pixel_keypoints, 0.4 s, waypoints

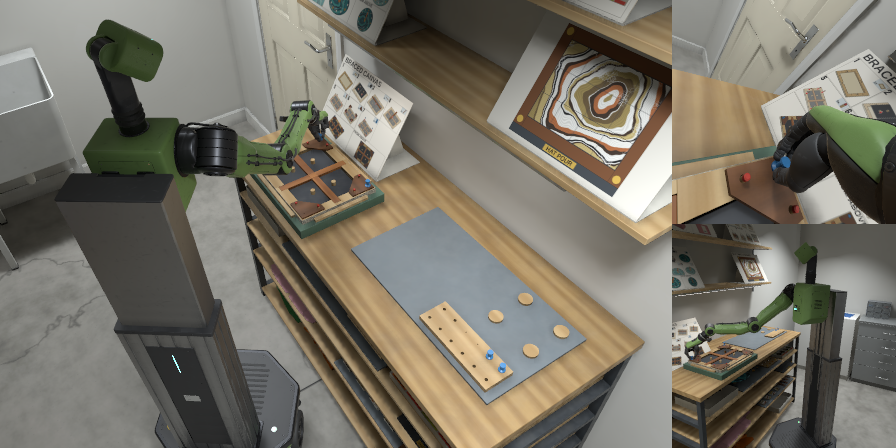R -60 -321 2083, 20 66 72, 25 -75 62, 7, tips 15 34 124, 24 58 125, 6 55 124, -10 42 58. Base. Camera 1294, -6 -72 -70

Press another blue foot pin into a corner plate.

R476328500481375496485360505t501482500i500511500m500513501r500498507 B500500500
